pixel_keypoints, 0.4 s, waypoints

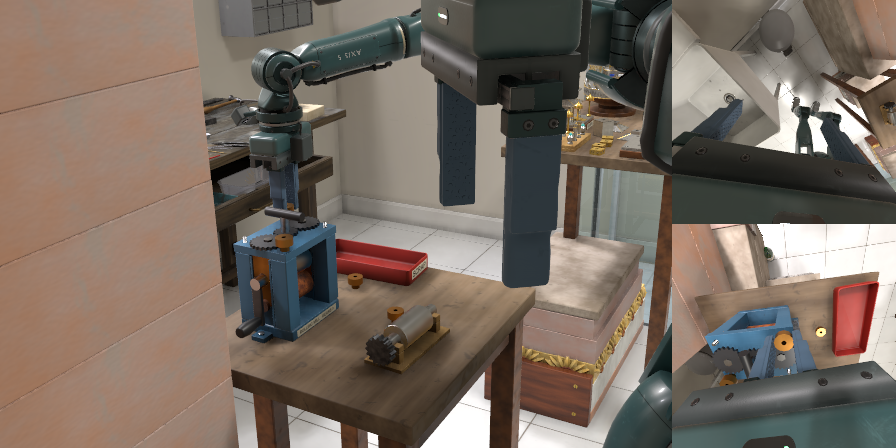R -78 -30 1232, 4 94 35, 45 -33 83, 24. L 81 -4 424, 4 94 35, -12 -34 93, 110. Base. Camera 561, -4 -94 -35

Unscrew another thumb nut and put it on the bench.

R444352498448468505450462491 L654144500 B500500500
